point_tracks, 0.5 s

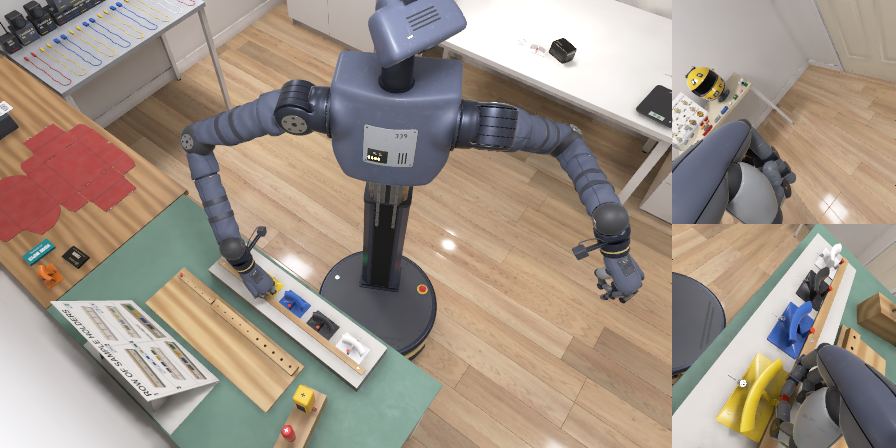R -232 200 1522, -14 40 91, 76 63 -16, 0, tips 18 35 106, 19 56 108, 6 43 69, -10 41 61, -22 40 55. L 660 176 1175, 3 55 83, -53 -70 48, 0, tips 21 -44 80, 18 -47 124, 6 -44 74, -10 -40 66, -22 -38 60. Base. Camera 1444, -3 -55 -84
0: (262.1, 274.4, 1.413)
1: (259.5, 283.8, 1.523)
2: (264.2, 287.9, 1.520)
3: (0.018, 0.035, 0.106)
4: (0.019, 0.056, 0.108)
5: (0.006, 0.043, 0.069)
6: (-0.010, 0.041, 0.061)
7: (-0.022, 0.040, 0.055)
10: (627.2, 272.0, 1.075)
11: (600.7, 291.6, 1.179)
12: (607.2, 297.9, 1.170)
13: (0.021, -0.044, 0.080)
14: (0.018, -0.047, 0.124)
15: (0.006, -0.044, 0.074)
16: (-0.010, -0.040, 0.066)
17: (-0.022, -0.038, 0.060)
base: (0.000, 0.000, 0.000)

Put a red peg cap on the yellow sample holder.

0: (261.7, 274.5, 1.416)
1: (259.1, 283.8, 1.526)
2: (263.8, 287.9, 1.523)
3: (0.018, 0.036, 0.105)
4: (0.019, 0.054, 0.107)
6: (-0.010, 0.042, 0.061)
7: (-0.021, 0.039, 0.056)
10: (627.3, 271.9, 1.075)
11: (600.7, 291.6, 1.180)
12: (607.2, 297.9, 1.170)
13: (0.022, -0.044, 0.080)
14: (0.017, -0.049, 0.125)
15: (0.006, -0.043, 0.074)
16: (-0.010, -0.040, 0.067)
17: (-0.023, -0.039, 0.060)
